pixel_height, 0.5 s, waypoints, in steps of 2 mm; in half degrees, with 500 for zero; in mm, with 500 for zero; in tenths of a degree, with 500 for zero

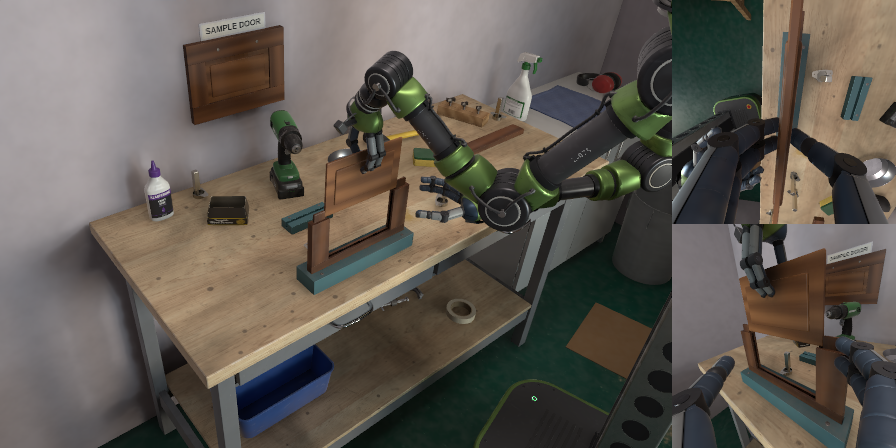R 234 755 1136, -98 0 19, 19 0 98, 110, tips 0 -64 146, 12 63 146, -12 63 146. L 90 673 1145, 6 100 -5, -61 7 79, 5, tips 0 12 145, 12 -10 146, -12 -10 147. Base. Camera 1859, 2 59 81, 100 -4 0

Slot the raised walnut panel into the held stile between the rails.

R423198552500500500501t500500500i500500500m500500500 L362189559500500500495t500471484i500528483m500528484 B500500500
